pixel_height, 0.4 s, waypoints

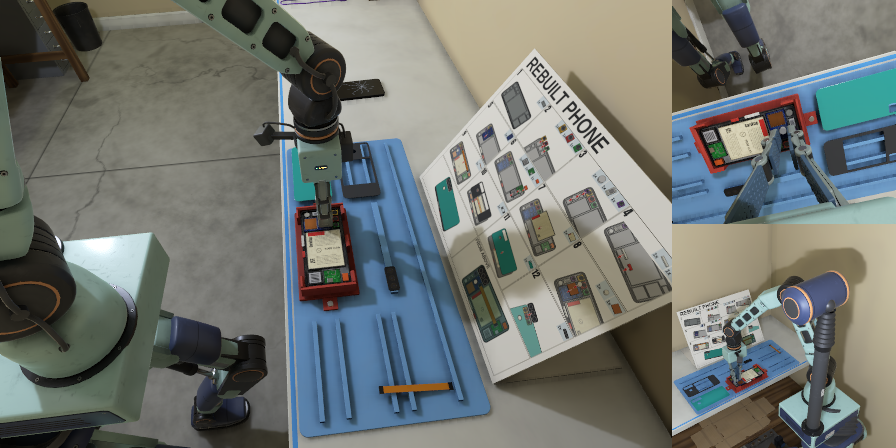R -38 535 462, 0 100 0, -11 0 99, 14. Camera 578, -2 78 63, 100 3 0

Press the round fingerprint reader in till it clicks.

R320210049500500501501
